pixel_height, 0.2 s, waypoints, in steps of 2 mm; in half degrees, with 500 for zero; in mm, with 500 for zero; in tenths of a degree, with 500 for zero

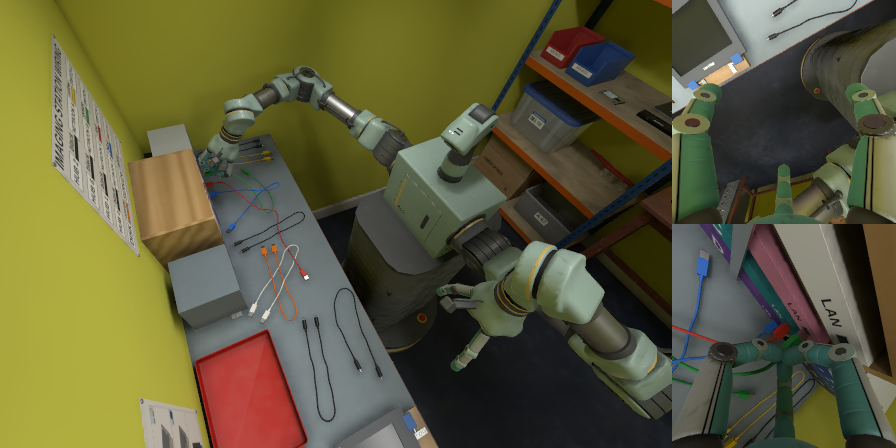R -339 775 712, -47 86 -18, -73 -27 63, 1, tips 0 -9 133, 4 4 130, -9 6 133. L 316 588 174, 0 100 0, -50 0 87, 142, tips 0 82 147, 71 -41 147, -71 -41 147. Base. Camera 1714, 7 82 56, 100 -9 0

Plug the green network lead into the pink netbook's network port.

R209172470495500510499t500510493i492494493m513491489 L468325563500500500500 B500500500
